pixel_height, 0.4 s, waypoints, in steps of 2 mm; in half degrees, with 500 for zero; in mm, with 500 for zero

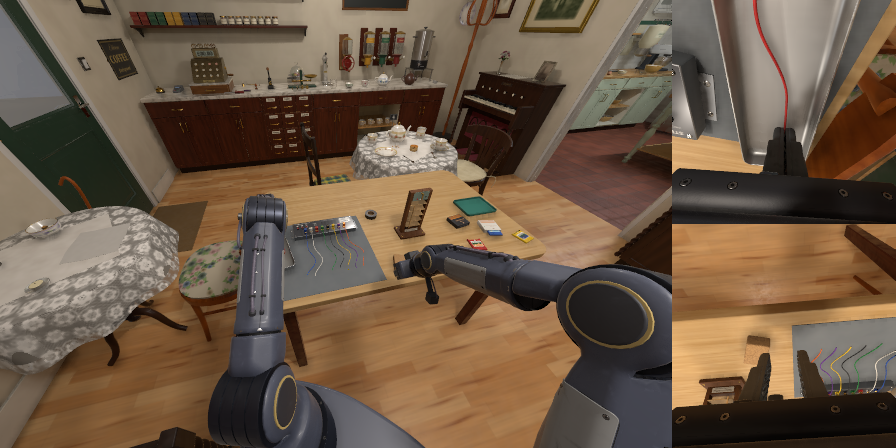R 217 599 448, -12 87 48, -97 -1 -24, 29. L -284 681 728, -14 93 35, -92 1 -39, 0. Camera 1457, 0 66 75, 100 0 0

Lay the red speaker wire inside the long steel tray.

R402271429499501499500 L271230388500500500518
